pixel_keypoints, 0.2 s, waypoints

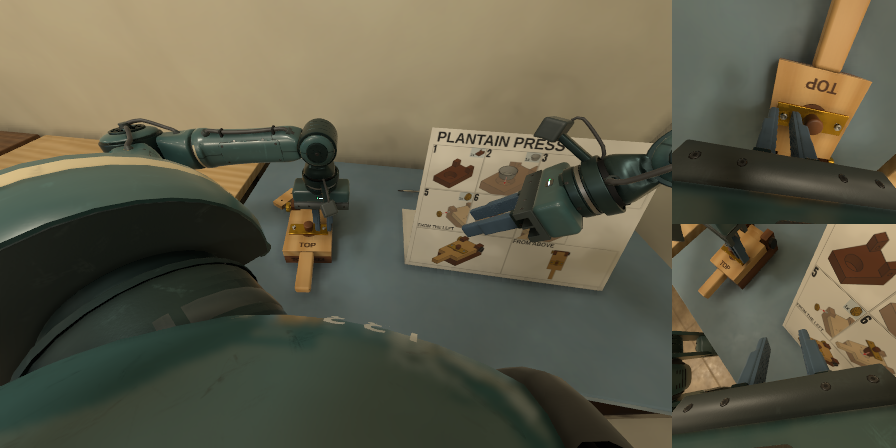R 236 -5 377, -48 27 83, 62 -57 54, 38. L -29 3 532, 0 67 75, -100 -2 1, 16. Base. Head 42 48. Camera 465, 0 -67 -74

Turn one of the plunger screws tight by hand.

R735453500 L484440500480504488493496511 B500500500
